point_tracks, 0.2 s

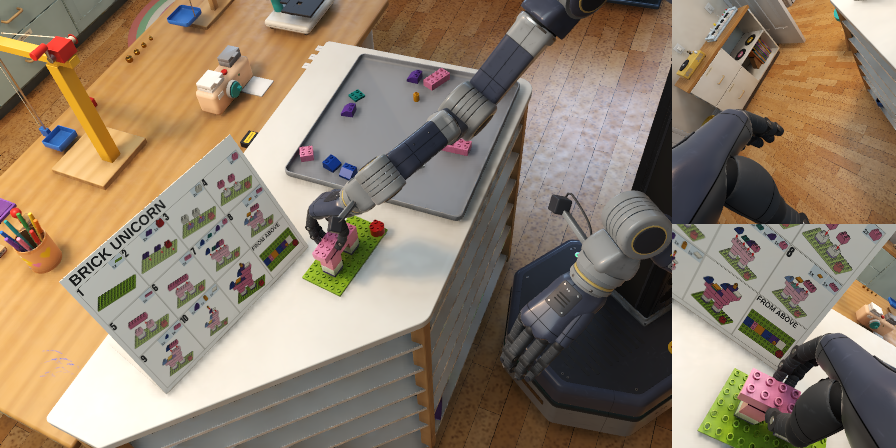R -13 33 1320, 6 69 72, -82 -38 43, 26, tips 15 27 124, 24 68 125, 7 68 125, -10 42 56, -22 42 51. L 302 171 977, 14 61 78, 86 -46 22, 96, tips 15 12 123, 21 -106 124, 4 -106 125, -13 -107 122, -28 -104 102. Base. Camera 1139, -14 -62 -78
0: (324.3, 196.4, 1.233)
1: (338.3, 243.9, 1.310)
2: (319.4, 234.9, 1.330)
3: (0.015, 0.027, 0.124)
4: (0.024, 0.068, 0.125)
5: (0.007, 0.068, 0.125)
6: (-0.010, 0.042, 0.056)
7: (-0.022, 0.042, 0.051)
10: (548.2, 295.6, 0.883)
11: (569.6, 319.1, 0.989)
12: (507.5, 358.5, 0.964)
13: (0.015, 0.012, 0.123)
14: (0.021, -0.106, 0.124)
15: (0.004, -0.106, 0.125)
16: (-0.013, -0.107, 0.122)
17: (-0.028, -0.104, 0.102)
base: (0.000, 0.000, 0.000)

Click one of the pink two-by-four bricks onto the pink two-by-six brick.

0: (326.2, 195.5, 1.238)
1: (335.2, 242.8, 1.316)
2: (322.4, 236.6, 1.329)
3: (0.017, 0.046, 0.119)
4: (0.022, 0.058, 0.123)
5: (0.006, 0.059, 0.122)
6: (-0.010, 0.042, 0.057)
7: (-0.021, 0.042, 0.051)
10: (548.4, 294.7, 0.884)
11: (569.7, 318.4, 0.989)
12: (507.6, 357.7, 0.964)
